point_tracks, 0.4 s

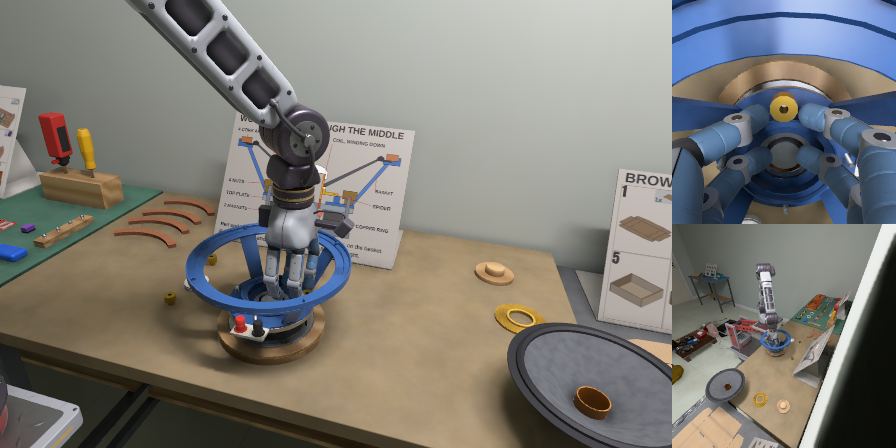R -68 101 681, -5 89 45, -26 42 -87, 21, tips 19 -18 146, 18 19 147, -18 17 147, -18 -18 147. Base. Camera 488, 5 -89 -45
0: (292.6, 219.0, 0.628)
1: (296.8, 279.4, 0.699)
2: (287.9, 293.5, 0.664)
3: (0.019, -0.018, 0.146)
4: (0.018, 0.019, 0.147)
5: (-0.018, 0.017, 0.147)
6: (-0.018, -0.018, 0.147)
base: (0.000, 0.000, 0.000)

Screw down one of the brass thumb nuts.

0: (289.0, 217.4, 0.628)
1: (293.5, 278.1, 0.699)
2: (284.6, 291.8, 0.664)
3: (0.019, -0.019, 0.147)
4: (0.018, 0.018, 0.147)
5: (-0.018, 0.018, 0.146)
